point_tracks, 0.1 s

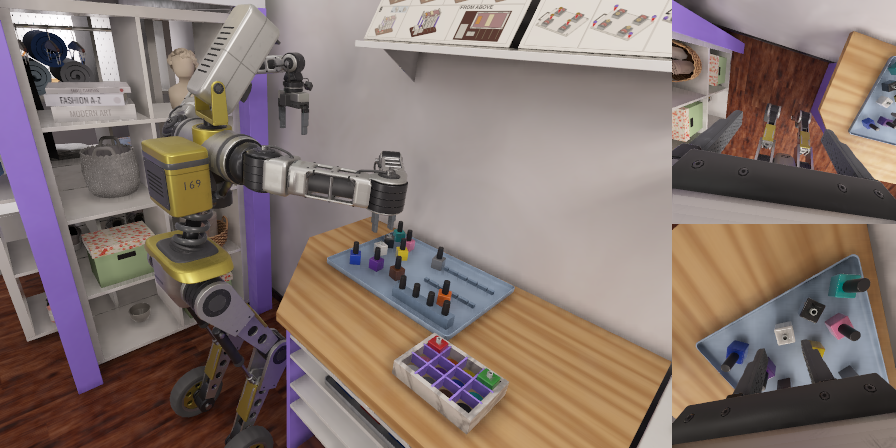R 146 8 1220, -5 90 44, 90 -15 42, 47. L -148 -333 1354, -5 90 43, 69 35 -64, 110. Base. Camera 628, 5 -90 -43
0: (385.8, 189.6, 1.167)
1: (372.4, 227.3, 1.206)
2: (390.7, 224.0, 1.234)
10: (292.3, 90.4, 1.302)
11: (304.2, 130.4, 1.312)
12: (280.9, 123.3, 1.395)
base: (0.000, 0.000, 0.000)

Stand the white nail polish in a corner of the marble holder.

0: (385.7, 191.6, 1.170)
1: (372.4, 229.1, 1.209)
2: (390.6, 225.8, 1.236)
10: (292.3, 90.5, 1.302)
11: (304.2, 130.4, 1.313)
12: (280.9, 123.3, 1.396)
